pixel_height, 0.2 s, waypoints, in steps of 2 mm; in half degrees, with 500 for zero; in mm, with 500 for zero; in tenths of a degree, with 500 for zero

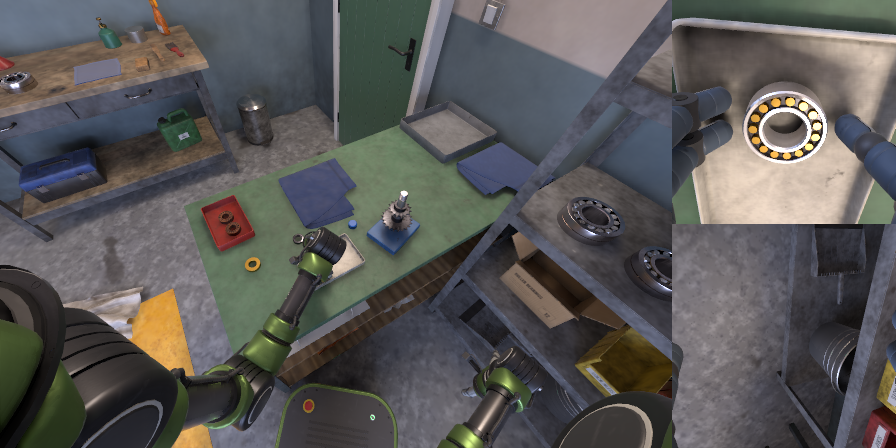R 432 920 120, 32 91 28, 69 -42 58, 126, tips 0 -75 146, 12 74 147, -12 74 147. L -58 800 415, 0 100 0, -49 0 87, 64, tips 0 41 145, 12 -40 146, -12 -40 146. Base. Camera 1642, 0 81 59, 100 0 0

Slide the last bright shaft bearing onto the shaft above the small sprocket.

R482374361i500500500m500500500 L317265421500500500498t500498500i500502500m500502500 B500500500
